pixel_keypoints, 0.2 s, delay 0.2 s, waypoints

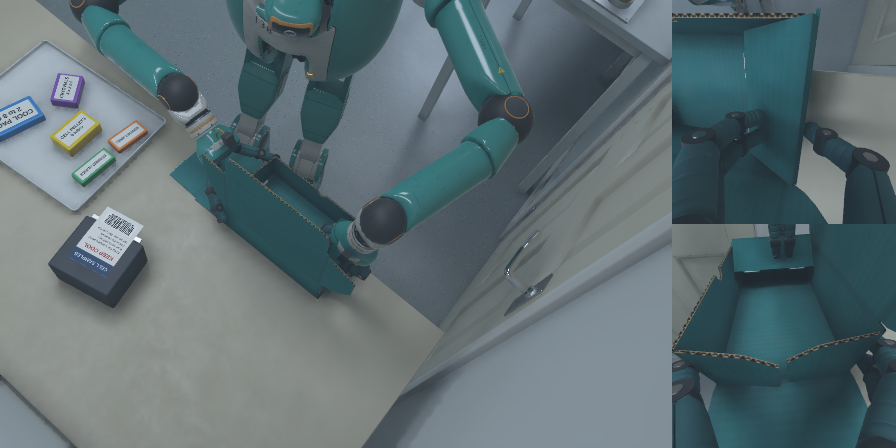R -167 -64 1205, 55 78 30, -65 63 -43, 126, tips 0 -86 138, 12 83 140, -12 81 142. L -2 66 1139, -32 30 90, 73 68 3, 37, tips 0 28 144, 12 -27 146, -12 -27 146. Base. Camera 1963, 17 -42 -89

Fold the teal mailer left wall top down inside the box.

R380380502442420502391486502t500514507i500492504m500476508 L518526515508566513489538515t500496500i500502501m500500500 B500500500
